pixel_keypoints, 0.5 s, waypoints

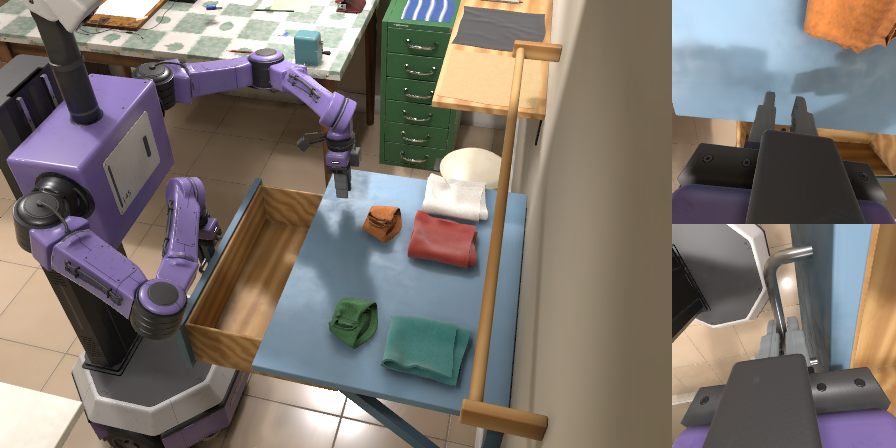R -317 86 1592, 11 73 67, 96 10 -26, 10. L 19 -84 1573, 7 79 61, -25 60 -76, 22. Base. Camera 1865, -3 -72 -70

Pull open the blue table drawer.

R353497502361549502369551503 L503384500505454500509440500 B501500500
